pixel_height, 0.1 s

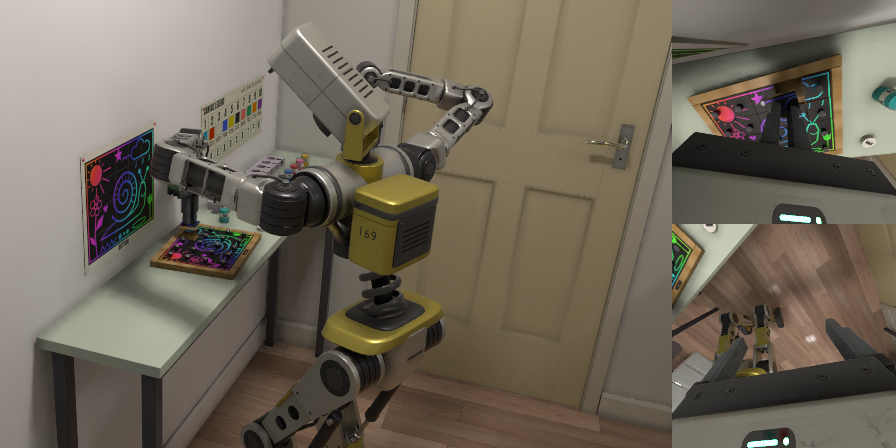R 119 648 1997, 0 100 0, 65 0 76, 110. L -309 832 1908, 0 100 -1, 62 0 78, 11. Base. Camera 904, 3 39 92, 100 -9 0

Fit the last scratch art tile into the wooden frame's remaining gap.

R359152257 L189222055500506501489
